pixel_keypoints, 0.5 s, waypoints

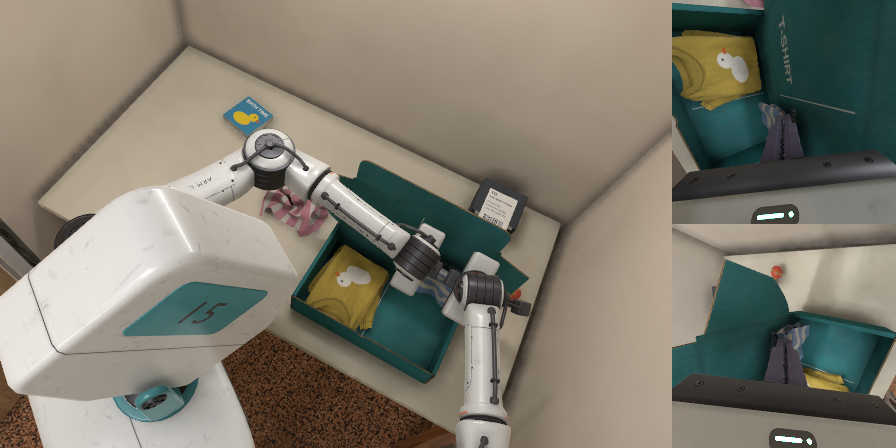R 257 124 1100, 9 5 99, -48 88 0, 3. L 175 78 1114, 17 9 98, 48 -88 -1, 3. Base. Camera 1179, 11 -47 -88

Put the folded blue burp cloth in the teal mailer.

R625598530620583526616594527 L577559528581552525578563526
